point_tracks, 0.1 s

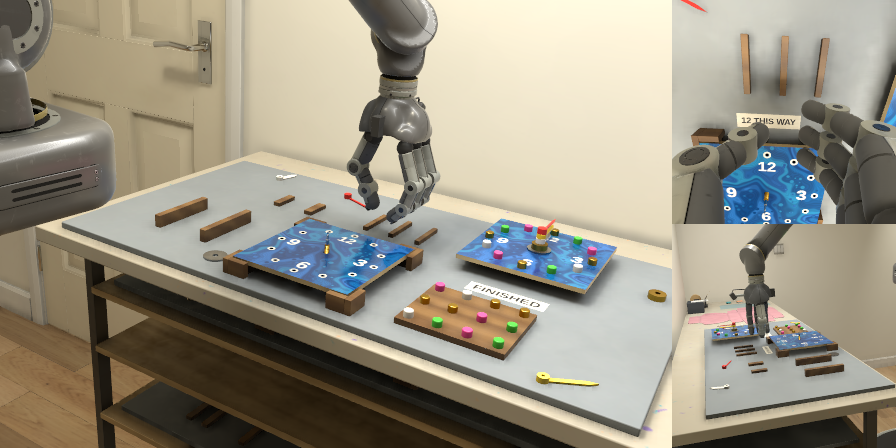R 85 -38 1206, -6 93 36, 84 24 -48, 32, tips 0 -28 176, 30 27 178, 0 27 178, -30 27 178. Base. Camera 487, 6 -93 -36
0: (393.3, 128.8, 1.162)
1: (373.1, 196.5, 1.218)
2: (400.6, 203.7, 1.193)
3: (0.000, -0.028, 0.176)
4: (0.030, 0.027, 0.178)
5: (0.000, 0.027, 0.178)
6: (-0.030, 0.027, 0.178)
base: (0.000, 0.000, 0.000)

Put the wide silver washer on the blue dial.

0: (393.4, 129.2, 1.163)
1: (372.3, 196.7, 1.220)
2: (401.7, 204.3, 1.193)
3: (0.000, -0.034, 0.178)
4: (0.030, 0.034, 0.180)
5: (0.000, 0.031, 0.180)
6: (-0.030, 0.033, 0.180)
